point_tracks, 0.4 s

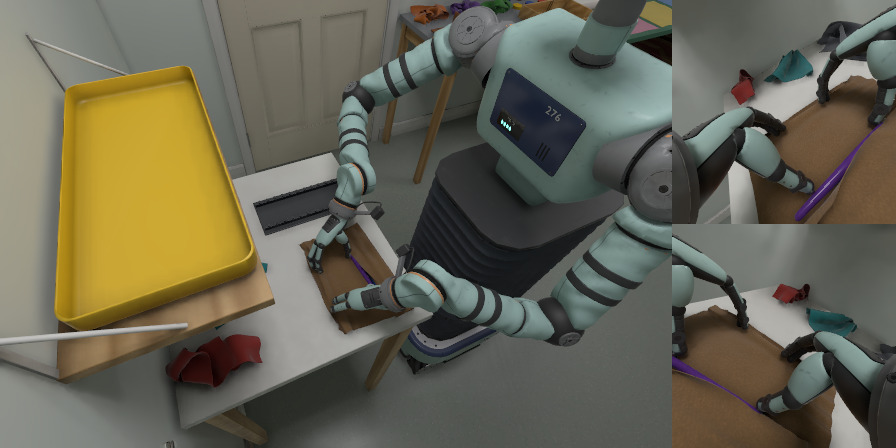R -6 89 797, 16 82 55, -86 39 -33, 64, tips 13 1 104, 18 77 105, 3 79 105. L 40 165 743, -14 26 95, 95 -22 20, 75, tips 12 4 105, 18 -82 105, 4 -84 105. Base. Camera 709, 3 -59 -80
0: (323.7, 218.5, 0.732)
1: (347.7, 253.1, 0.811)
2: (317.0, 268.1, 0.784)
3: (0.013, 0.001, 0.104)
4: (0.018, 0.077, 0.105)
5: (0.003, 0.079, 0.105)
10: (365.8, 294.2, 0.629)
11: (373.2, 291.8, 0.753)
12: (332.8, 303.3, 0.734)
13: (0.012, 0.004, 0.105)
14: (0.018, -0.082, 0.105)
15: (0.004, -0.084, 0.105)
base: (0.000, 0.000, 0.000)

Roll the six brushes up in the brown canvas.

0: (324.4, 219.9, 0.737)
1: (349.8, 253.1, 0.818)
2: (317.5, 269.3, 0.790)
3: (0.013, -0.003, 0.104)
4: (0.018, 0.081, 0.105)
5: (0.001, 0.080, 0.107)
10: (366.0, 295.0, 0.633)
11: (374.5, 291.8, 0.757)
12: (333.6, 303.8, 0.739)
13: (0.013, 0.006, 0.105)
14: (0.018, -0.085, 0.105)
15: (0.002, -0.081, 0.106)
